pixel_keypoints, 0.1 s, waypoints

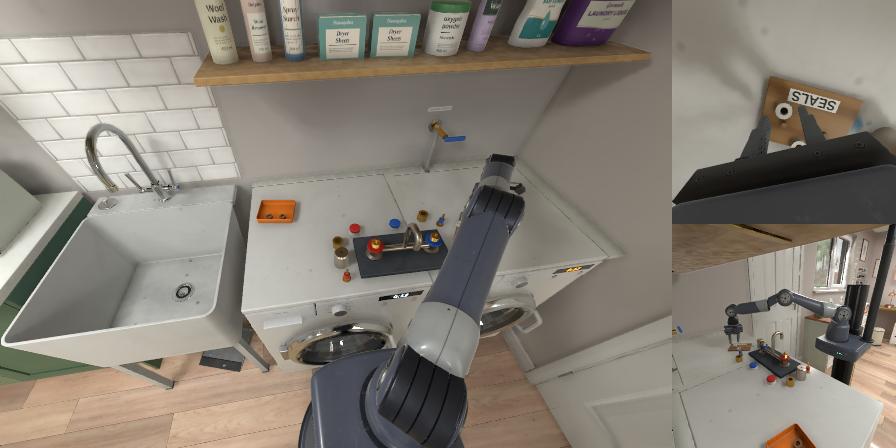R 531 -29 929, 16 65 74, 5 75 -66, 42. Camera 722, 0 -67 -75

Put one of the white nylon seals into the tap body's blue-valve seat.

R649458518636483517643501518
